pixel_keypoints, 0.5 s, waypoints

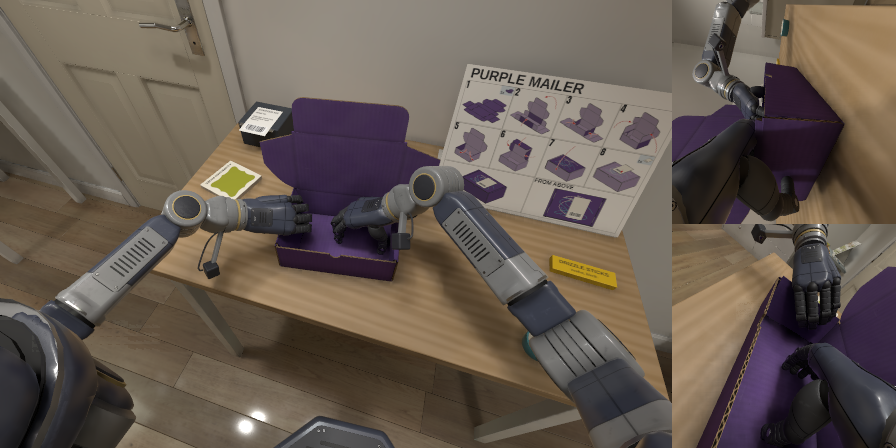R 51 43 716, -1 61 79, -94 -28 21, 78, tips 15 0 124, 21 92 125, 4 93 124, -12 94 122, -28 95 107. L -88 -6 722, 32 -7 94, -95 -8 32, 19, tips 16 -24 107, 21 -61 111, 4 -56 121, -13 -52 116, -28 -57 109. Base. Head 12 52. Camera 1386, 0 -62 -79

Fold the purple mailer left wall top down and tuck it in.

R526480512543542510503523508t500503501i500500501m500498501r500500500l500500500 L433501505457495500465496507t501498499i501512497m501511493r502509494l500500500 B500500500
